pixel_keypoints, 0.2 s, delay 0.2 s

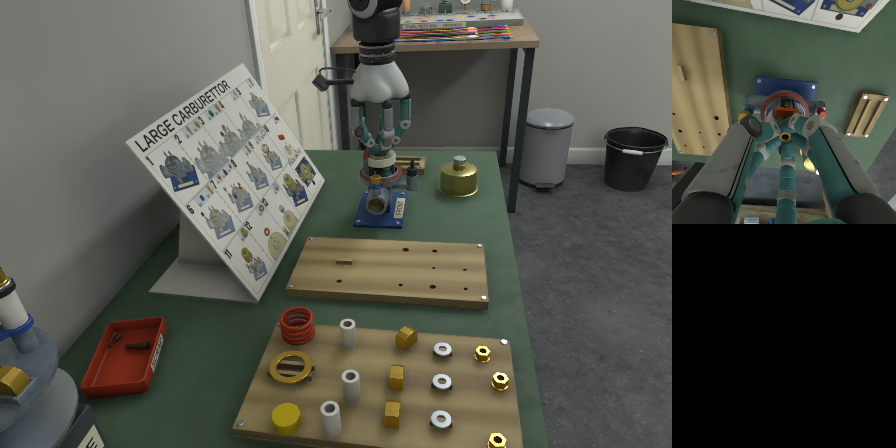R 80 -142 918, 8 85 51, 85 -32 41, 10, tips 0 -13 146, 12 -8 147, 13 6 146, -2 12 145, -11 -2 145. Base. Camera 492, -7 -85 -51

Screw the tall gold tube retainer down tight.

R541281501534384499552376503t500494499i506500499m502505499r495504499l494498499 B500500500
